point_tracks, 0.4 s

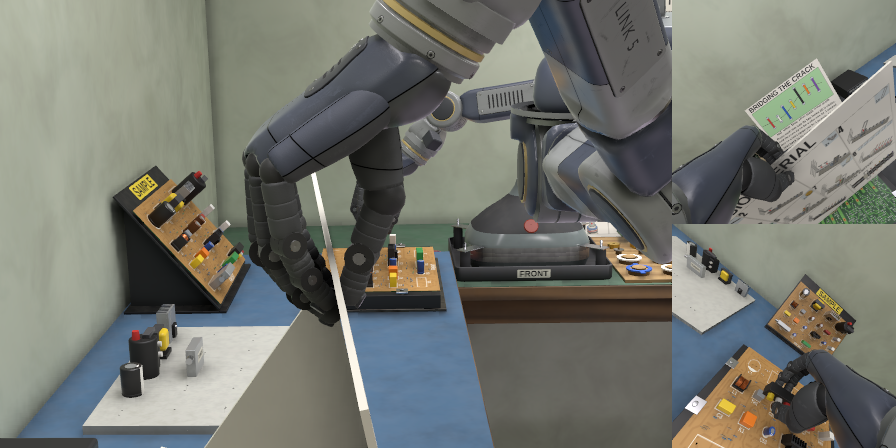R 74 4 1762, -3 97 22, -100 -4 5, 15, tips 14 30 124, 24 60 125, 6 61 125, -10 42 57, -22 41 51. L 0 33 542, 9 95 30, 99 -7 -9, 0, tips 15 -39 124, 21 -52 125, 4 -51 124, -13 -49 122, -28 -50 109. Base. Camera 531, -3 -97 -22
0: (379.2, 158.6, 1.736)
1: (386.8, 225.7, 1.761)
2: (366.9, 225.0, 1.763)
3: (0.014, 0.030, 0.124)
4: (0.024, 0.060, 0.125)
5: (0.006, 0.061, 0.125)
6: (-0.010, 0.042, 0.057)
7: (-0.022, 0.041, 0.051)
10: (313.4, 65.0, 0.506)
11: (353.0, 282.4, 0.541)
12: (316.7, 284.7, 0.543)
13: (0.015, -0.039, 0.124)
14: (0.021, -0.052, 0.125)
15: (0.004, -0.051, 0.124)
16: (-0.013, -0.049, 0.122)
17: (-0.028, -0.050, 0.109)
base: (0.000, 0.000, 0.000)

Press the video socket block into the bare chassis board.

0: (407.4, 154.6, 1.836)
1: (410.4, 217.9, 1.863)
2: (399.6, 217.5, 1.863)
3: (0.018, 0.053, 0.116)
4: (0.022, 0.048, 0.121)
5: (0.005, 0.051, 0.121)
6: (-0.011, 0.043, 0.056)
7: (-0.022, 0.042, 0.051)
10: (313.6, 62.6, 0.506)
11: (353.1, 280.2, 0.541)
12: (316.8, 282.5, 0.543)
13: (0.019, -0.072, 0.105)
14: (0.019, -0.028, 0.111)
15: (0.005, -0.040, 0.118)
16: (-0.012, -0.046, 0.121)
